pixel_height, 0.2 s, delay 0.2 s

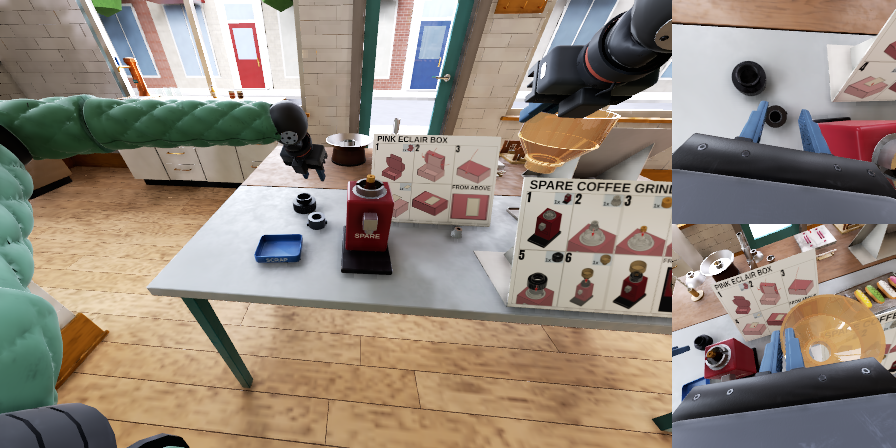R 335 79 418, 15 60 79, 98 0 -19, 7. L -67 287 630, 19 82 53, 95 0 -32, 44. Camera 479, 0 60 80, 100 0 0

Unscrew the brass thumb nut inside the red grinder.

R532113400500500500493 L325153265469507511500
